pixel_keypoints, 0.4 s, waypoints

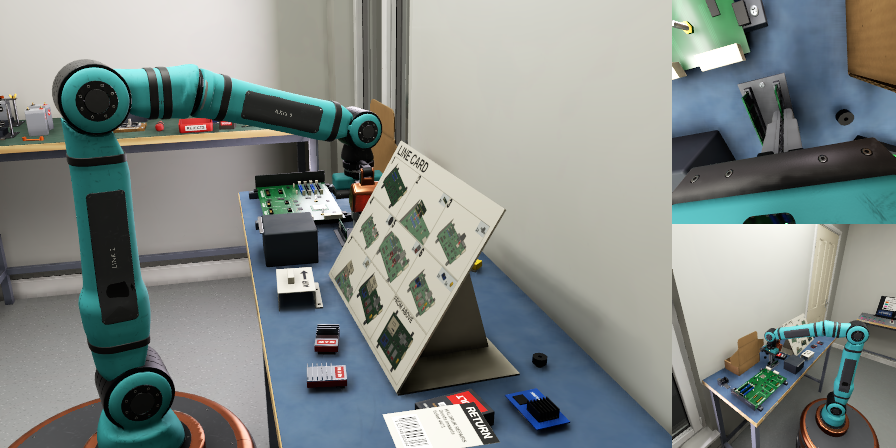R 53 2 1525, 2 94 34, 98 -8 16, 3. Base. Camera 1422, -2 -94 -35

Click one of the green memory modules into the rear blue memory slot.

R504394490502473489508470491 B500500500
